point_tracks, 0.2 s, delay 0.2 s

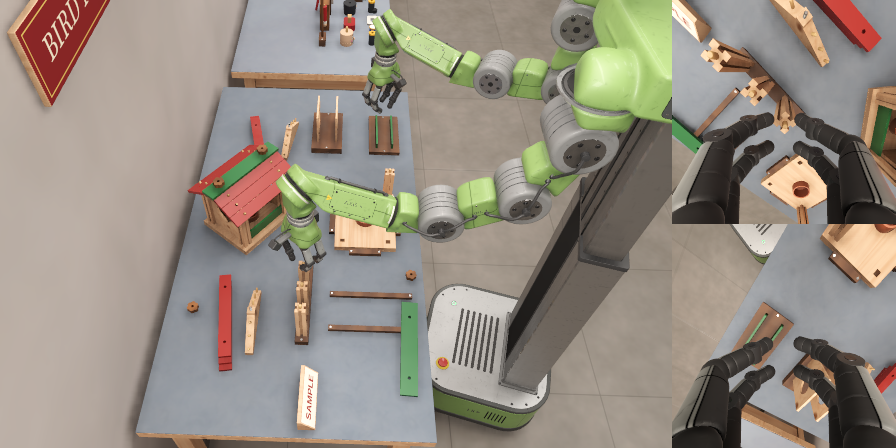R 136 -364 1640, -1 63 78, -81 45 -38, 22, tips 18 -19 147, 18 19 146, -18 19 146, -18 -19 147. L -80 80 1315, -1 62 78, -69 -57 45, 22, tips 19 19 147, 18 -19 147, -18 -19 147, -18 19 147. Base. Camera 1254, 1 -62 -78
0: (383.4, 69.0, 1.546)
1: (385.5, 100.2, 1.648)
2: (374.6, 105.2, 1.632)
3: (0.018, -0.019, 0.147)
4: (0.018, 0.019, 0.146)
5: (-0.018, 0.019, 0.146)
6: (-0.018, -0.019, 0.147)
10: (300.1, 225.2, 1.221)
11: (296.5, 250.8, 1.324)
12: (307.9, 261.0, 1.305)
13: (0.019, 0.019, 0.147)
14: (0.018, -0.019, 0.147)
15: (-0.018, -0.019, 0.147)
16: (-0.018, 0.019, 0.147)
base: (0.000, 0.000, 0.000)

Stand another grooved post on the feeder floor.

0: (383.2, 69.1, 1.546)
1: (385.3, 100.2, 1.648)
2: (374.5, 105.3, 1.632)
4: (0.018, 0.019, 0.147)
5: (-0.018, 0.019, 0.147)
10: (300.4, 225.7, 1.223)
11: (296.5, 251.2, 1.326)
12: (307.9, 261.5, 1.308)
15: (-0.018, -0.020, 0.147)
